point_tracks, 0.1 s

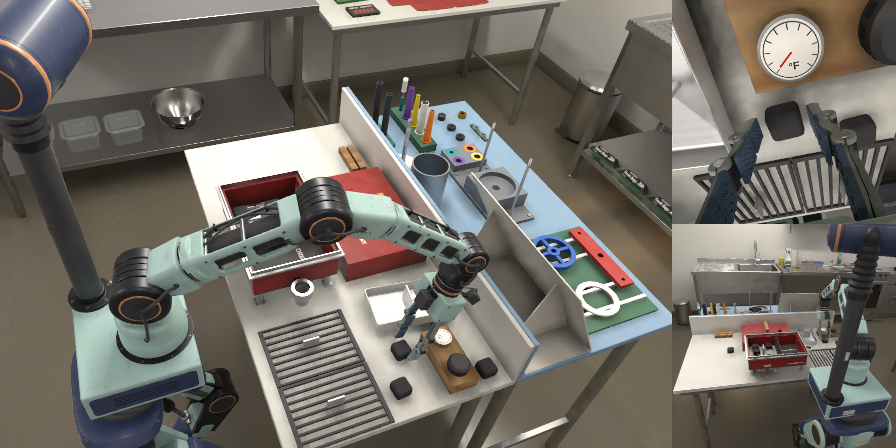R 168 271 1307, -36 75 55, 42 66 -63, 54. Base. Camera 1940, 6 -71 -70
0: (431.5, 305.5, 1.242)
1: (399.8, 328.2, 1.330)
2: (415.8, 353.4, 1.284)
base: (0.000, 0.000, 0.000)

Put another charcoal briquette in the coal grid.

0: (431.0, 306.8, 1.245)
1: (403.8, 336.0, 1.321)
2: (411.1, 347.5, 1.300)
